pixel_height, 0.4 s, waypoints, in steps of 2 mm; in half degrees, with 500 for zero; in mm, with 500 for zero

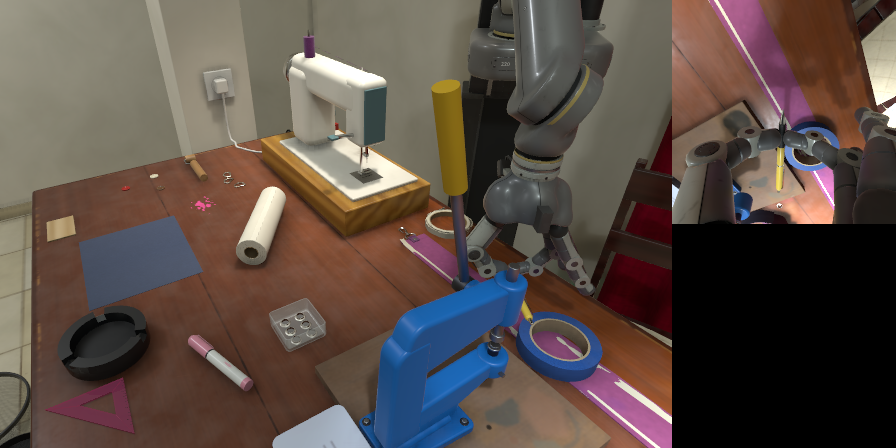R 256 443 523, 0 100 0, 100 0 -2, 2, tips 0 -16 158, 30 100 174, 0 9 160, -30 105 172. Camera 1293, -1 55 84, 100 3 0

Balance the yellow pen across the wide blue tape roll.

R549298412500498500498t500502499i500500500m500496498r500506496
